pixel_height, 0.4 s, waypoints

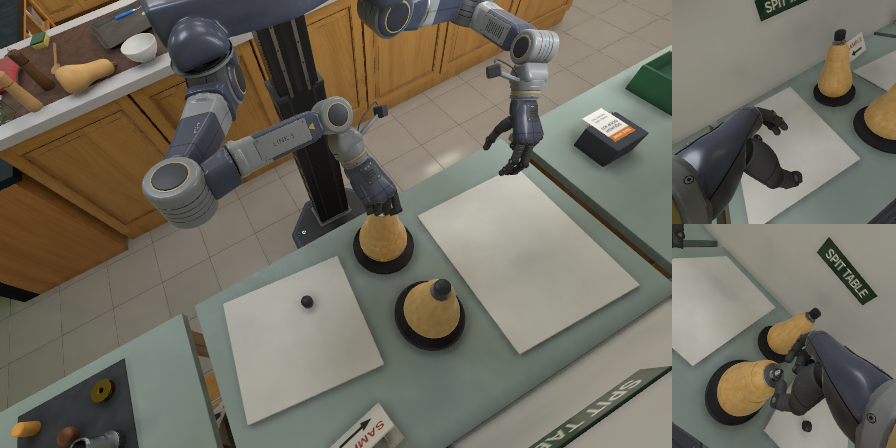R 16 630 390, 1 100 -1, 63 -2 -78, 17, tips 17 24 106, 17 69 108, 7 44 74, -10 41 63, -22 39 57. L 305 649 514, -34 93 -10, -29 0 96, 70, tips 15 -5 124, 24 -89 125, 6 -89 125, -10 -40 66, -21 -39 60. Base. Camera 866, -12 87 48, 99 14 0

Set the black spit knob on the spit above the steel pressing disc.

R363213254500511500499t500500500i500500500m500500500r500500503l501500501 L496157217500500500501t500500500i500501500r500500500l500499500 B500500500
